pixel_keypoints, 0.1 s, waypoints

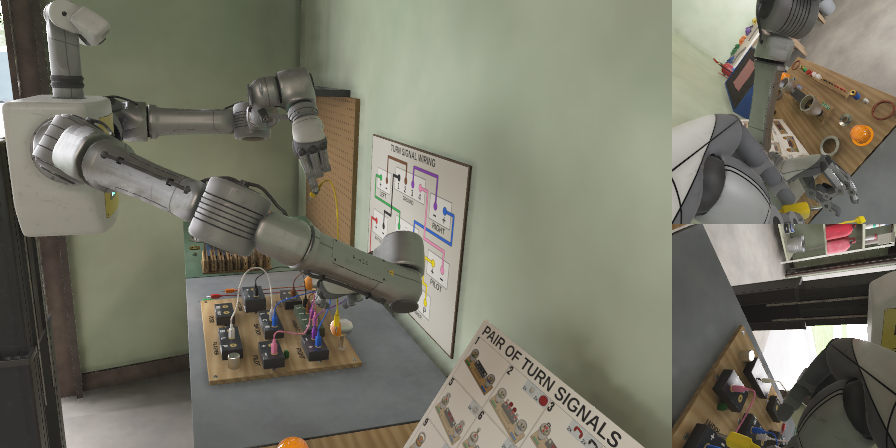R 0 171 1141, -7 49 87, -100 -1 -8, 14, tips 15 29 134, 17 72 135, 7 47 80, -11 44 71. L -46 -81 1150, 20 93 31, -16 -28 95, 1, tips 16 -37 134, 17 -61 135, 7 -49 67, -11 -46 60. Base. Camera 680, 3 -96 -27

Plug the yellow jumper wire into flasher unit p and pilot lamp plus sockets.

R503585500505618500492618500t500500500i500500500m500500500r500500500 L461361473475443470475445475t501492498i501508497m500500500r500502502 B500500500
